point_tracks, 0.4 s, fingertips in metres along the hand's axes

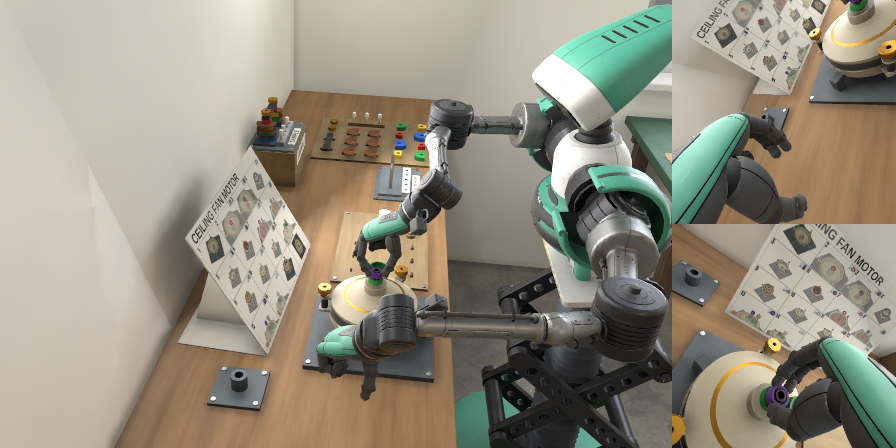R 82 92 1335, -3 86 52, -95 -18 24, 17, tips 16 30 124, 24 61 125, 7 63 125, -10 43 56, -22 42 51. L 25 253 1075, -2 86 51, 62 41 -67, 52, tips 15 -13 124, 23 -80 125, 6 -80 125, -10 -40 66, -21 -39 59. Base. Camera 926, 3 -85 -52
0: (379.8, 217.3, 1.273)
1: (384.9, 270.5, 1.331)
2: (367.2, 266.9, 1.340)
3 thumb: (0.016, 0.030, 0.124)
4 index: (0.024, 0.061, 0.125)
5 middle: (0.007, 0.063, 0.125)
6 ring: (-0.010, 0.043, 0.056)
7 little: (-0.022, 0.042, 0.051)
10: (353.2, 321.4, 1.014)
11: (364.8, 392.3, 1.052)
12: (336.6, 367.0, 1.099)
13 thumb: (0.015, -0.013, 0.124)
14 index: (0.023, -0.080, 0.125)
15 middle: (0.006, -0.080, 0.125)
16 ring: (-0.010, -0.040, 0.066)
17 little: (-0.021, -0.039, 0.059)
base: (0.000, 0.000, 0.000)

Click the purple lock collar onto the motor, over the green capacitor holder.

0: (379.6, 221.1, 1.278)
1: (381.1, 273.2, 1.338)
2: (370.5, 271.1, 1.343)
3 thumb: (0.018, 0.050, 0.117)
4 index: (0.022, 0.051, 0.121)
5 middle: (0.006, 0.052, 0.120)
6 ring: (-0.011, 0.043, 0.056)
7 little: (-0.021, 0.041, 0.051)
10: (353.3, 321.3, 1.014)
11: (365.0, 392.3, 1.052)
12: (336.7, 366.9, 1.100)
13 thumb: (0.015, -0.014, 0.124)
15 middle: (0.006, -0.081, 0.125)
17 little: (-0.021, -0.039, 0.060)
